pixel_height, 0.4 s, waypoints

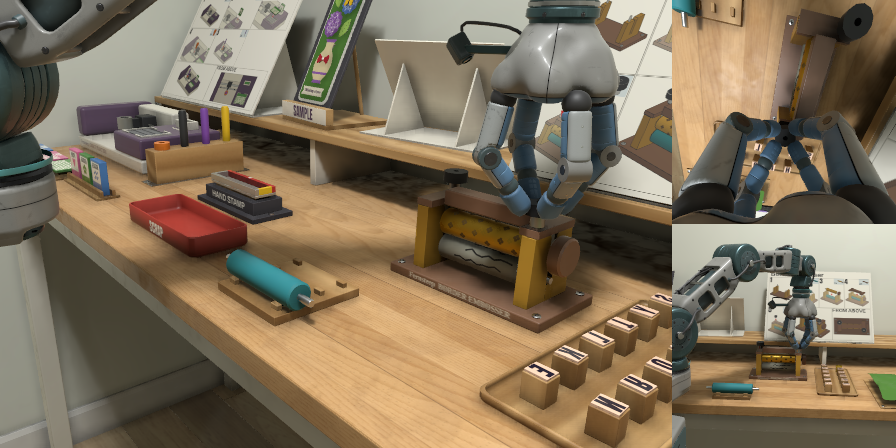R 195 157 549, 0 100 0, 100 0 10, 20, tips 0 -19 156, 22 0 156, 0 20 155, -18 0 154. Base. Camera 280, 0 32 95, 100 -1 0

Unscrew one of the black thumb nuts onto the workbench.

R538196123500395501485t500512495i482499491m500484492r513499493 B500500500
